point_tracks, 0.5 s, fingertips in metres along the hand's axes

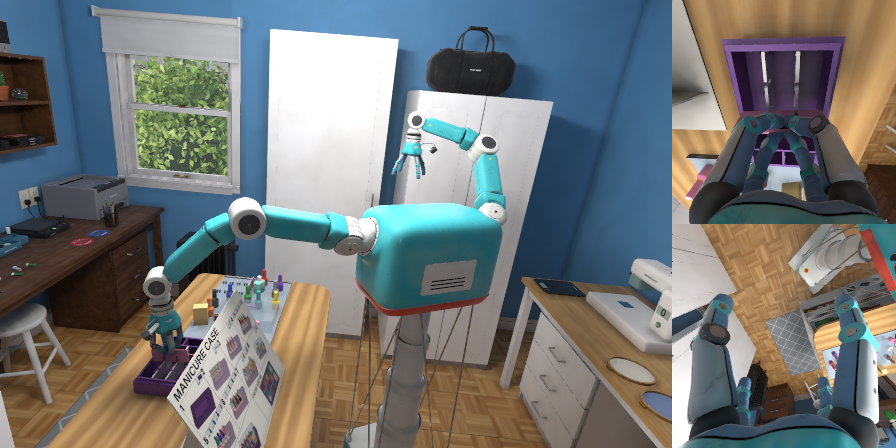R 305 -216 1619, -8 94 32, -93 5 -37, 126, tips 0 -73 123, 72 0 123, 0 72 123, -72 0 123. L -476 359 1101, -1 95 31, -76 20 -62, 4, tips 0 9 123, 9 0 123, 0 -8 123, -8 0 123. Base. Camera 824, 8 -94 -33
0: (412.0, 142.7, 1.581)
1: (422.6, 171.6, 1.646)
2: (392.6, 171.6, 1.593)
3 thumb: (0.000, -0.073, 0.123)
4 index: (0.072, 0.000, 0.123)
5 middle: (0.000, 0.072, 0.123)
6 ring: (-0.072, 0.000, 0.123)
10: (162.3, 312.0, 1.063)
11: (163.5, 350.6, 1.093)
12: (172.1, 347.3, 1.108)
13 thumb: (0.000, 0.009, 0.123)
14 index: (0.009, 0.000, 0.123)
15 middle: (0.000, -0.008, 0.123)
16 ring: (-0.008, 0.000, 0.123)
base: (0.000, 0.000, 0.000)

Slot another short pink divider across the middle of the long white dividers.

0: (412.0, 142.7, 1.581)
1: (422.6, 171.6, 1.646)
2: (392.6, 171.6, 1.592)
10: (166.7, 316.7, 1.067)
11: (165.5, 354.4, 1.098)
12: (172.7, 351.9, 1.111)
13 thumb: (0.000, -0.002, 0.116)
14 index: (-0.006, 0.001, 0.114)
15 middle: (0.000, 0.007, 0.114)
16 ring: (0.009, 0.001, 0.112)
